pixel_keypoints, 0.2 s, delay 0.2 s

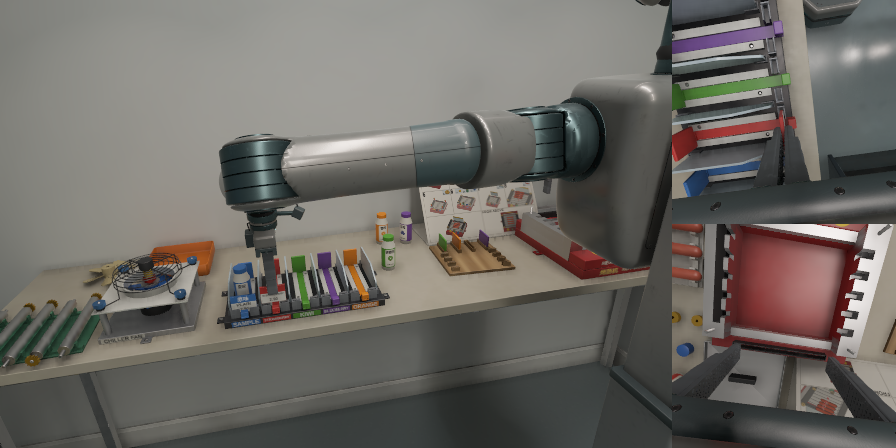R 760 -121 1327, 6 93 38, -98 12 -14, 128. L -157 158 993, 6 92 38, 17 36 -92, 4. Base. Camera 601, -6 -92 -38

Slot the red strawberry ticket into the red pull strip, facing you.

R733390500747440500707447500 L431527501437595505437590498 B500500500
